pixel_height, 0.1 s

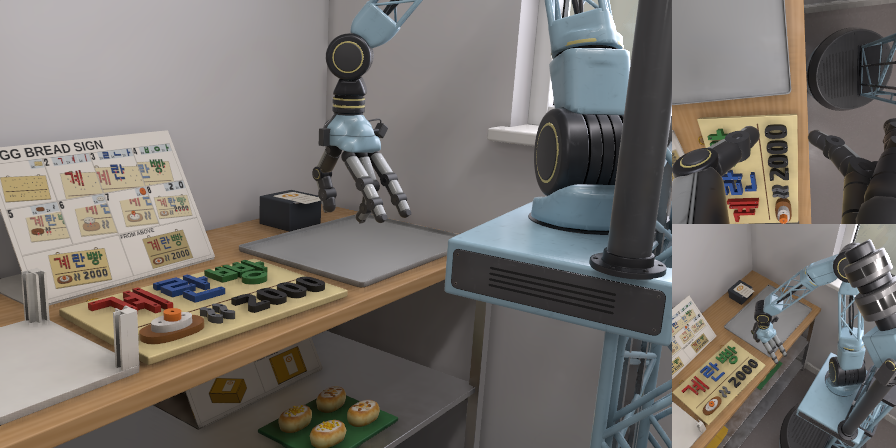R 28 321 1372, 0 100 1, 66 1 -75, 66, tips 0 -45 176, 30 124 157, 0 43 178, -30 124 157. Camera 490, 1 25 97, 100 -3 0

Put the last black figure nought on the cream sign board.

R359195187500500500501t500500500i500500500m500500500r500500500
